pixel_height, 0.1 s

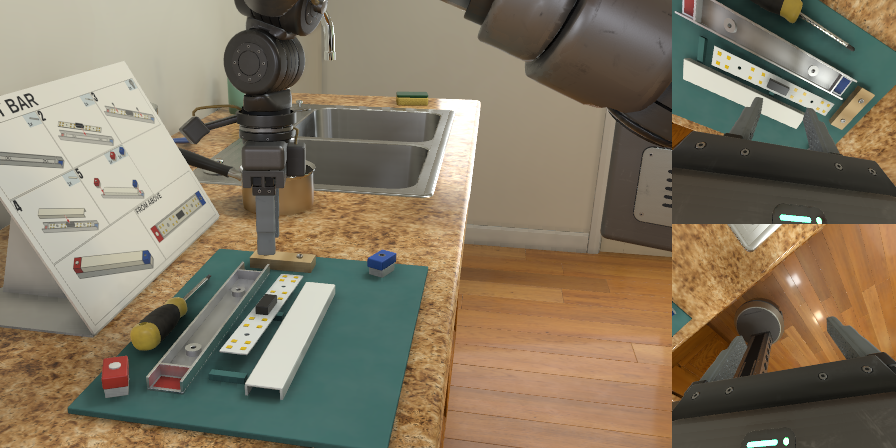R 334 115 1262, 0 100 0, 56 0 83, 110. L -82 319 805, -1 100 -7, -1 7 100, 56. Camera 427, 0 35 94, 100 0 0

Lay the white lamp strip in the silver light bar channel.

R529026312500500500500 L265272064499523500500
